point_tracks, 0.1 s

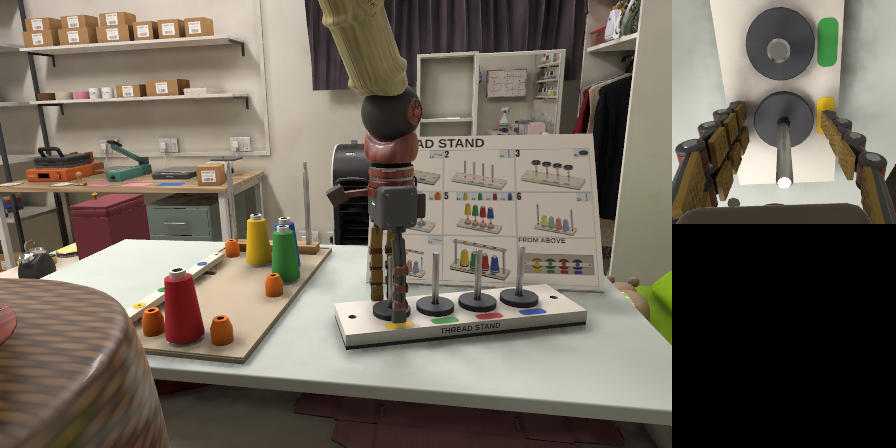R 85 114 724, 3 97 25, 14 24 -96, 72. Base. Camera 1142, -3 -97 -25
0: (390.4, 221.6, 0.694)
1: (383.4, 286.8, 0.768)
2: (398.8, 310.6, 0.680)
base: (0.000, 0.000, 0.000)

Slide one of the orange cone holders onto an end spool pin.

0: (390.4, 219.9, 0.694)
1: (383.4, 285.3, 0.767)
2: (398.8, 308.9, 0.679)
